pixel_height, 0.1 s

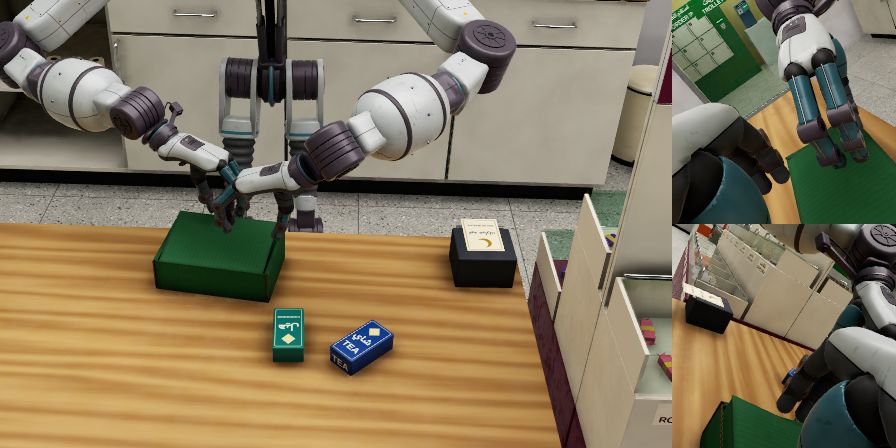R -195 1007 1494, 33 93 -14, 80 -35 -48, 61, tips 21 16 153, 30 96 154, 6 99 155. L -134 982 1386, -19 98 5, 97 19 -12, 72, tips 22 -12 153, 30 -104 155, 6 -104 154. Base. Camera 1152, 1 58 82, 100 -2 0

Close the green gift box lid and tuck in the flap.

R227211122500500500482t500509500i500489500m500489500 L275218175500482496482t500490500i500511500m500511500 B500500500
